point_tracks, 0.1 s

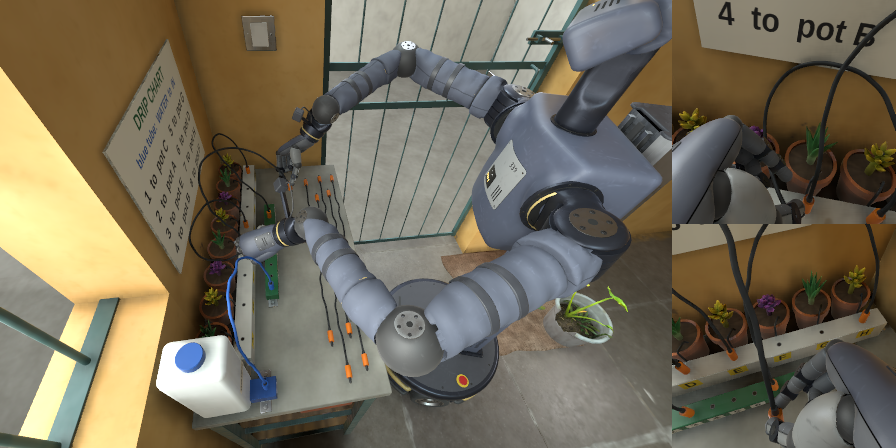R -138 -125 867, -6 97 21, -89 -15 44, 1, tips 15 35 124, 16 59 125, 6 45 62, -10 43 55, -22 42 51. L -225 40 769, -42 6 91, 82 -41 41, 9, tips 15 -30 124, 15 -64 126, 6 -44 74, -10 -40 66, -22 -40 59. Base. Camera 751, 6 -66 -75
0: (288.5, 136.9, 0.841)
1: (290.4, 180.1, 0.862)
2: (284.4, 179.5, 0.872)
3: (0.015, 0.035, 0.124)
4: (0.016, 0.059, 0.125)
5: (0.006, 0.045, 0.062)
6: (-0.010, 0.043, 0.055)
7: (-0.022, 0.042, 0.051)
10: (255.7, 237.8, 0.660)
11: (252.5, 236.2, 0.775)
12: (242.0, 241.0, 0.763)
13: (0.015, -0.030, 0.124)
14: (0.015, -0.064, 0.126)
15: (0.006, -0.044, 0.074)
16: (-0.010, -0.040, 0.066)
17: (-0.022, -0.040, 0.059)
base: (0.000, 0.000, 0.000)

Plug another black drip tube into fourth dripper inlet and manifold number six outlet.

0: (283.7, 146.5, 0.825)
1: (281.9, 189.9, 0.853)
2: (276.7, 188.4, 0.862)
3: (0.016, 0.048, 0.119)
4: (0.019, 0.045, 0.119)
5: (0.006, 0.044, 0.063)
6: (-0.011, 0.043, 0.055)
7: (-0.021, 0.042, 0.051)
10: (255.0, 239.1, 0.632)
11: (256.7, 234.6, 0.750)
12: (245.4, 238.2, 0.741)
13: (0.015, -0.030, 0.125)
17: (-0.021, -0.040, 0.058)
